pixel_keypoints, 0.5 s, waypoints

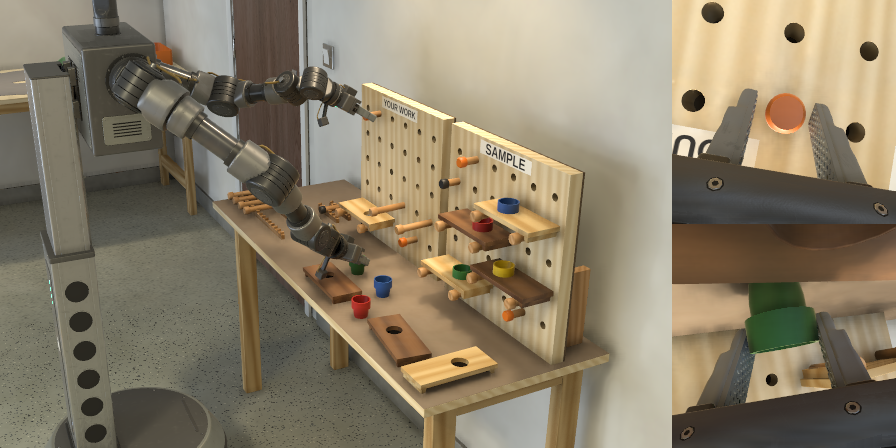R 62 101 2483, 46 28 84, -83 -21 52, 47. L 93 -321 2559, 75 36 55, -44 -34 83, 41. Base. Camera 1076, -1 -93 -38

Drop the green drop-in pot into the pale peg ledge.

R501527498528547499512540497 L500310500525332501536340498 B500500500
